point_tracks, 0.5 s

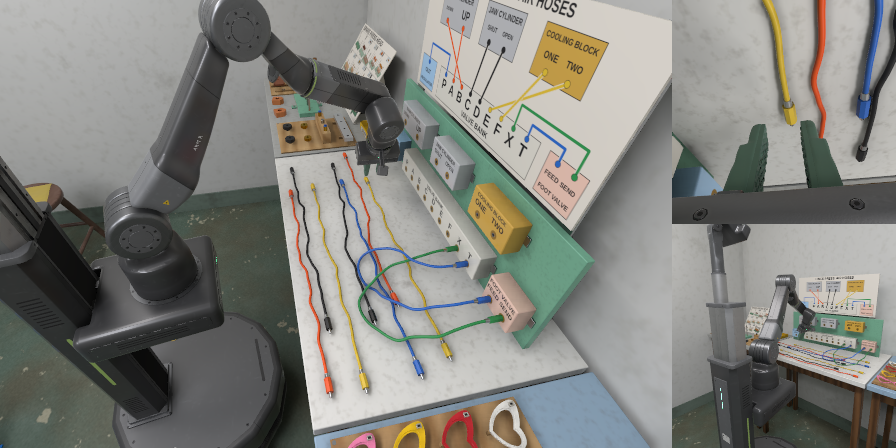R 107 -157 1006, -3 37 93, -99 10 -8, 25. Base. Camera 1439, 0 -74 -68
0: (377.5, 145.7, 0.895)
1: (378.9, 168.8, 1.008)
2: (363.8, 170.2, 1.005)
base: (0.000, 0.000, 0.000)

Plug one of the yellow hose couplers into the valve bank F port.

0: (375.8, 147.1, 0.917)
1: (376.0, 169.4, 1.030)
2: (361.5, 171.4, 1.024)
